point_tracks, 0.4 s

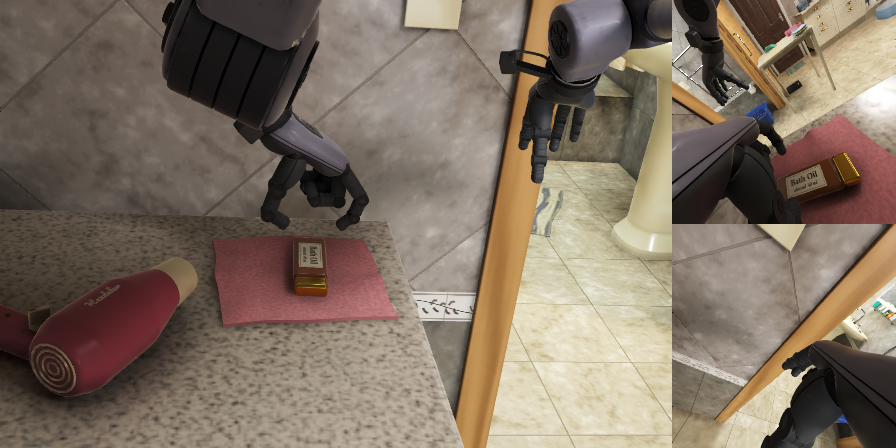R 266 -89 1129, -8 89 44, 14 -43 89, 96, tips 15 -12 123, 26 105 124, 5 106 125, -16 106 122, -40 102 103. L -29 1 1005, -8 89 45, -96 4 -27, 35, tips 15 -12 113, 24 -81 114, 5 -43 74, -11 -40 66, -27 -37 59. Camera 506, 8 -89 -44
0: (551.3, 69.2, 1.076)
1: (536.9, 173.0, 1.077)
2: (530.8, 141.6, 1.181)
3: (0.015, -0.012, 0.123)
4: (0.026, 0.105, 0.124)
5: (0.005, 0.106, 0.125)
6: (-0.016, 0.106, 0.122)
7: (-0.040, 0.102, 0.103)
10: (318.6, 129.3, 0.951)
11: (288.4, 225.2, 0.997)
12: (333.3, 223.1, 1.012)
13: (0.015, -0.012, 0.113)
14: (0.024, -0.081, 0.114)
15: (0.005, -0.043, 0.074)
16: (-0.011, -0.040, 0.066)
17: (-0.027, -0.037, 0.059)

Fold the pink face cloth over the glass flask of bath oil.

0: (551.2, 69.2, 1.076)
1: (536.8, 172.9, 1.077)
2: (530.7, 141.5, 1.181)
10: (319.1, 138.8, 0.950)
11: (288.5, 234.4, 0.996)
12: (333.9, 232.3, 1.011)
13: (0.016, -0.012, 0.113)
16: (-0.011, -0.040, 0.065)
17: (-0.027, -0.038, 0.059)
